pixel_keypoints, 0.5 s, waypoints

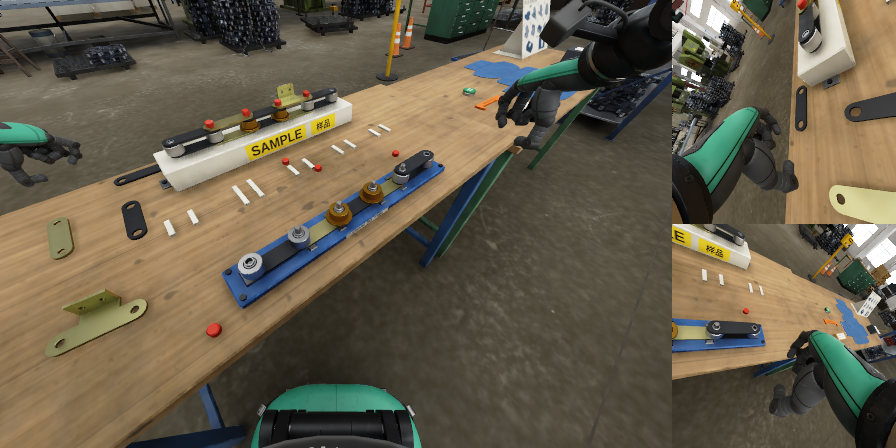R 310 -156 405, 0 63 78, 0 -78 63, 29, tips 16 16 107, 16 78 108, 6 43 74, -10 40 66, -21 39 59. L -602 -113 491, -17 53 83, -38 74 -55, 29, tips 16 -17 107, 16 -77 109, 6 -44 74, -10 -40 66, -21 -39 59. Base. Head 0 40. Camera 389, 0 -64 -77

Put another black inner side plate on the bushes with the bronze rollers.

R720250500677382496662358504t500500500i500500500m500500500r500500500l500500500 L218332614258419580269397586t500501500i500500499m500501500r500501500l500500500
